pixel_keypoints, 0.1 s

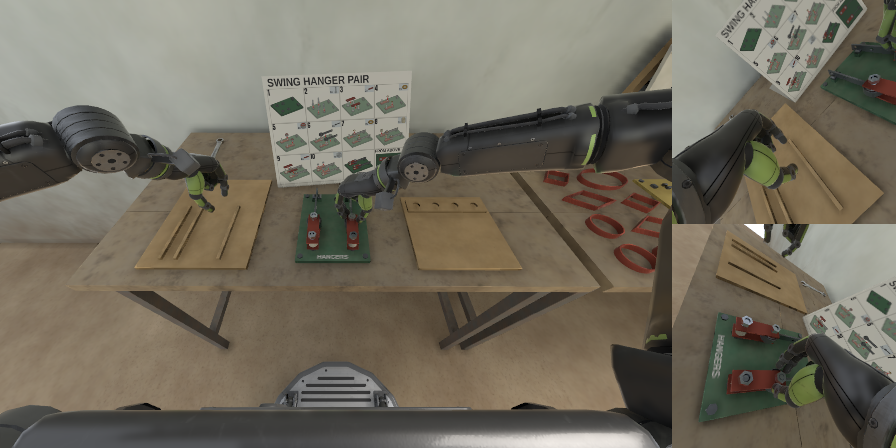R 40 -21 554, -2 62 78, -87 -40 30, 22, tips 15 28 125, 24 65 126, 7 65 126, -10 40 66, -21 39 59. L -267 -56 503, 0 64 76, -26 74 -62, 22, tips 15 -21 124, 15 -72 125, 7 -44 74, -10 -40 66, -21 -39 59. Base. Head 0 50. Camera 462, 0 -64 -77

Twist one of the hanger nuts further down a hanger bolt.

R521429501522488506509483494t500500500i500500500m500500500r500500500l500500500 L356390500377469504386453496t500500500i500500500m500500500r500500500l500500500 B500500500
